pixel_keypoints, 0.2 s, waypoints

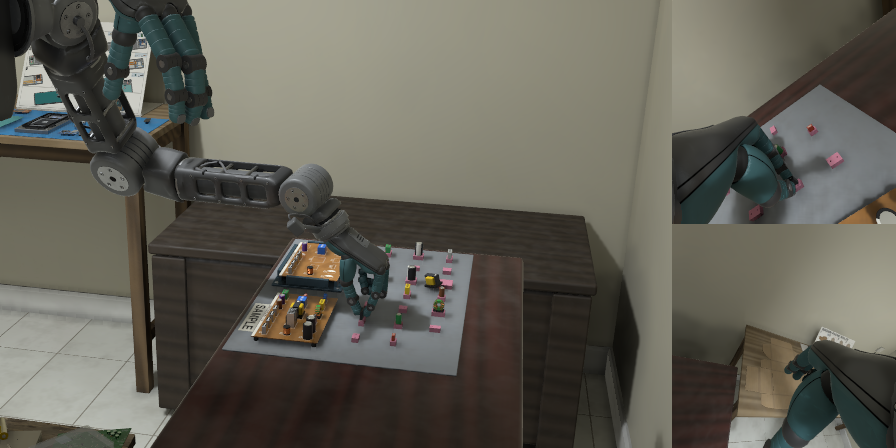R -163 -114 824, -2 94 34, 78 23 -58, 96, tips 15 -12 123, 21 106 124, 4 106 125, -13 107 122. L 45 142 1550, -2 94 33, -98 -9 18, 0, tips 15 -39 124, 17 -54 126, 6 -44 71, -10 -40 63. Base. Camera 682, 2 -94 -34

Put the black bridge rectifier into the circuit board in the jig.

R312120500t500500500 L527510502t501491497i501509497m500500497r500500498 B500500500
